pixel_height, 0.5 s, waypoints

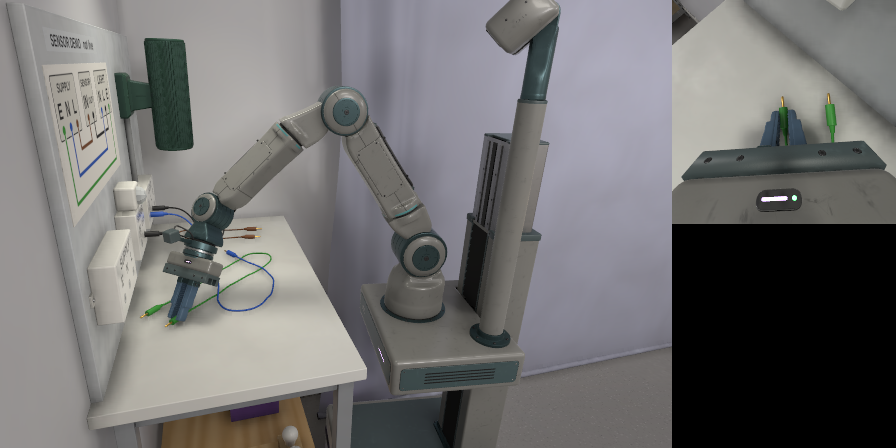R -310 492 767, -24 82 -52, -91 0 41, 11. Base. Camera 507, 1 35 94, 100 -3 0

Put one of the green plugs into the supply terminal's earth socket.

R187281083505513488489 B500500500
